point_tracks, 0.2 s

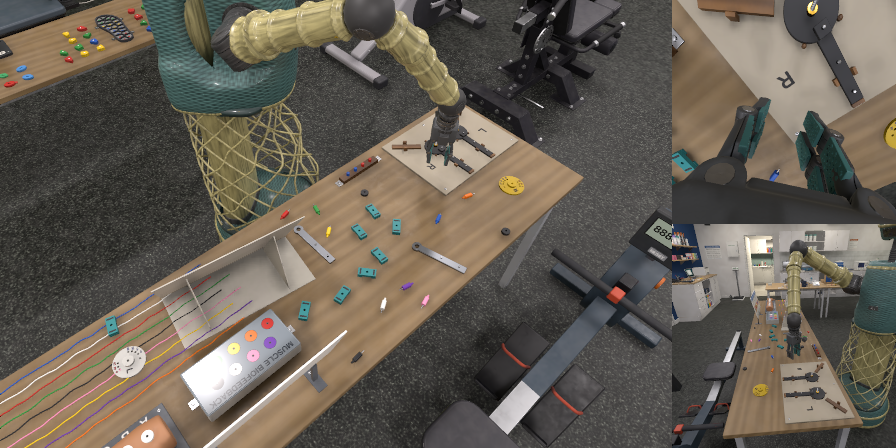R 351 -234 1600, 0 61 79, 98 16 -12, 46. Base. Camera 1232, 0 -61 -79
0: (443.7, 128.2, 1.505)
1: (427.5, 153.7, 1.604)
2: (446.8, 156.4, 1.596)
base: (0.000, 0.000, 0.000)

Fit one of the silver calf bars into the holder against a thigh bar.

0: (444.5, 139.1, 1.472)
1: (428.6, 162.5, 1.577)
2: (447.1, 169.2, 1.558)
